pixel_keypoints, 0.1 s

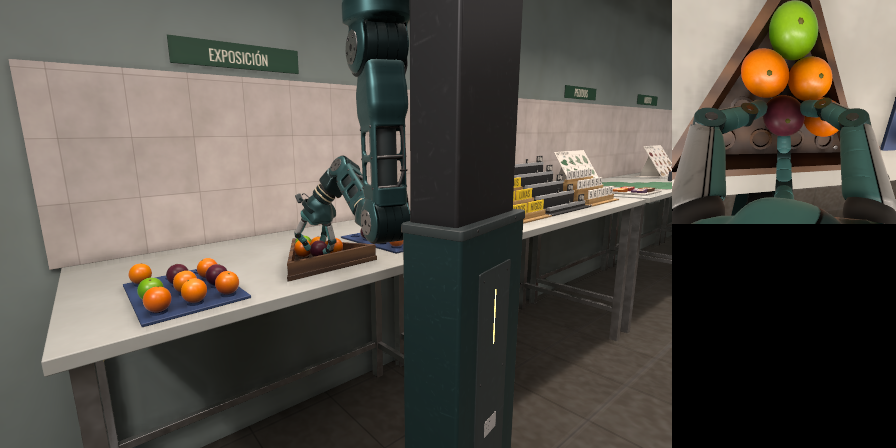R -51 63 1096, -2 85 52, 98 -9 18, 46, tips 0 -31 152, 27 15 151, -27 16 152. Base. Camera 323, -4 -98 -19

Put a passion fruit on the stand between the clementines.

R482477500470532499494528500t500498500i502501500m498501500 B500500500
